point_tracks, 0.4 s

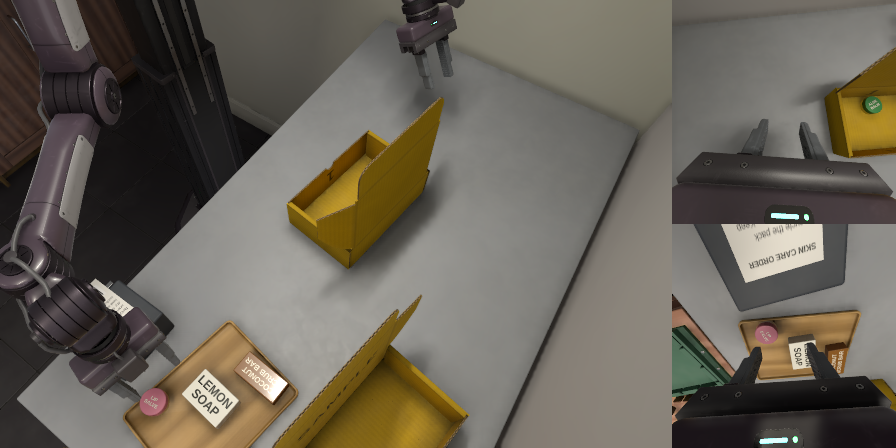R -285 235 720, 19 62 76, 69 -63 35, 64. L 208 -300 943, 35 78 51, -76 56 -33, 44. Base. Camera 834, 1 -50 -87
0: (108.3, 341.4, 0.629)
1: (128.8, 395.2, 0.705)
2: (173.5, 354.8, 0.734)
10: (422.4, 15.9, 0.881)
11: (426.3, 82.8, 0.932)
12: (448.1, 68.6, 0.953)
base: (0.000, 0.000, 0.000)

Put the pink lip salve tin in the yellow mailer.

0: (91.6, 360.1, 0.620)
1: (113.3, 412.4, 0.696)
2: (159.4, 371.2, 0.726)
10: (422.2, 15.9, 0.881)
11: (426.0, 82.9, 0.932)
12: (447.8, 68.7, 0.953)
